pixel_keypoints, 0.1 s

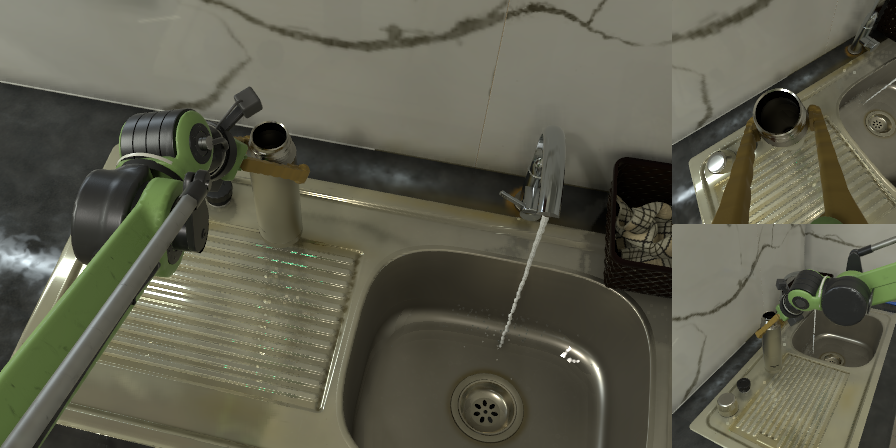R -84 -87 1132, 38 -2 93, 81 48 -32, 70. Camera 1103, -2 -54 -84

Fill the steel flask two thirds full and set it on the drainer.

R428411486456404482487435490
